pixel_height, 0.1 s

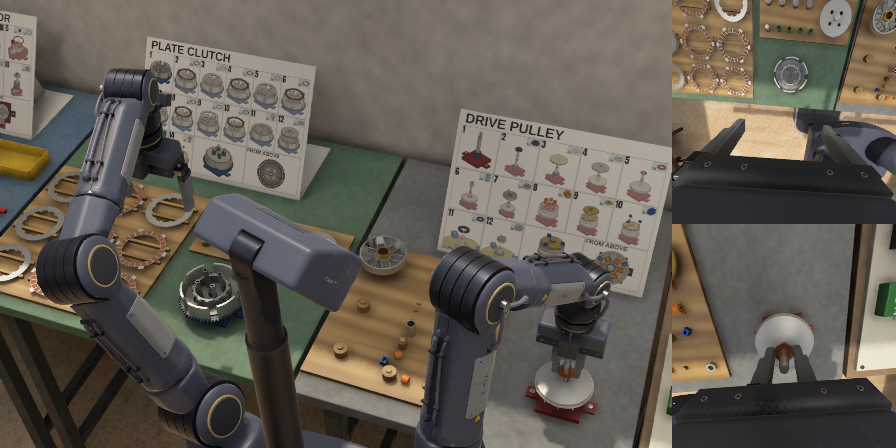R 320 1334 995, 0 100 0, 92 0 -38, 26. L -373 1076 1198, 0 100 0, 93 0 -37, 110. Base. Camera 1432, -4 70 72, 100 6 0

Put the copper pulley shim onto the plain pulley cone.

R565372083500500500474 L157195357500500500500 B500500500
